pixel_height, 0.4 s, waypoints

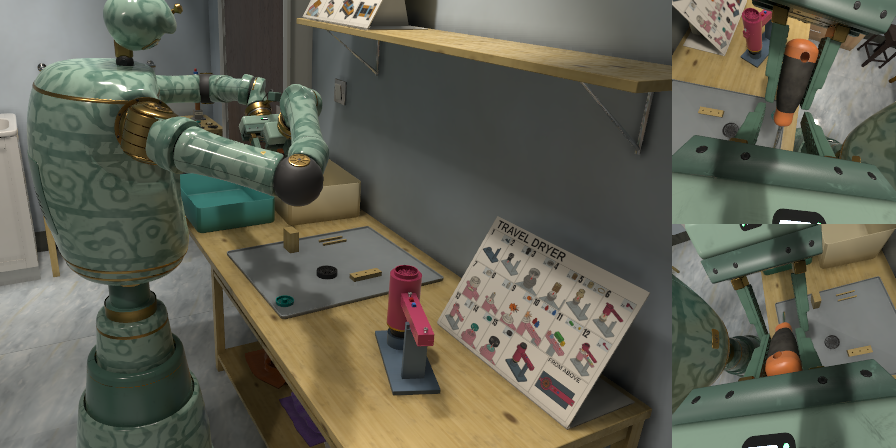R -131 419 1454, -30 75 59, 89 0 45, 33. L -143 434 1477, 32 70 -63, -89 0 -46, 50. Base. Camera 792, 1 38 93, 100 -3 0

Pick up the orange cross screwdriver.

R276155374500500500490 L265136406500500500500 B500500500
